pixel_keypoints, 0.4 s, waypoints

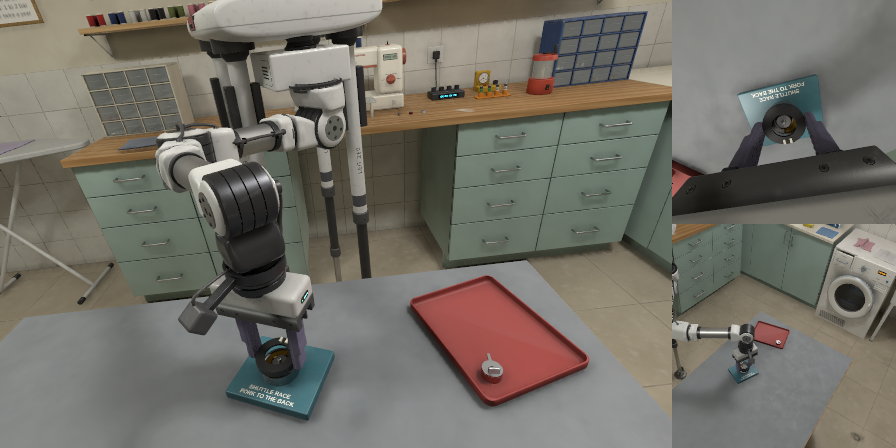R -79 169 472, 8 87 49, -94 -10 33, 56. Camera 1275, -10 -87 -49

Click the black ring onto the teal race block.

R426594515463706518421689511
